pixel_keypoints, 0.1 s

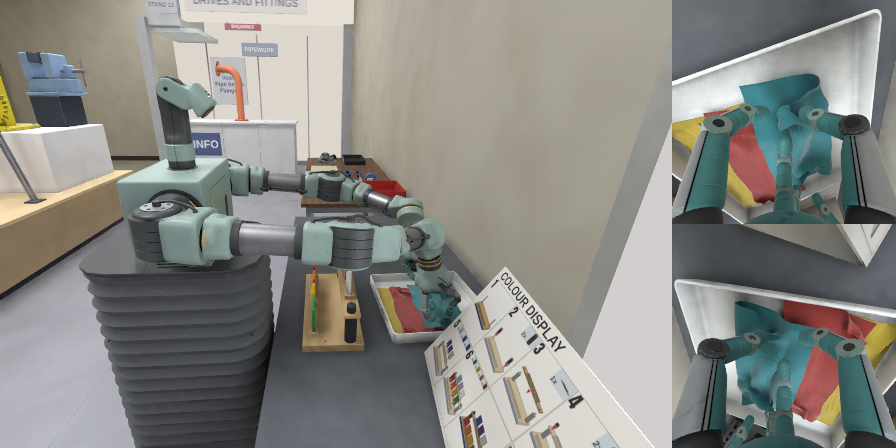R 284 243 911, 24 90 36, -93 10 36, 40, tips 0 -28 147, 24 14 147, -24 14 146. L 284 178 1074, 25 90 37, 92 -34 21, 40, tips 0 28 147, 24 -14 147, -24 -14 146. Base. Camera 617, 1 -93 -37

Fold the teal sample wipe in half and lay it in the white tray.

R595563490614619488588618494t500501500i500500500m500500500 L580522494593564497576576492t500500500i501499500m499500500
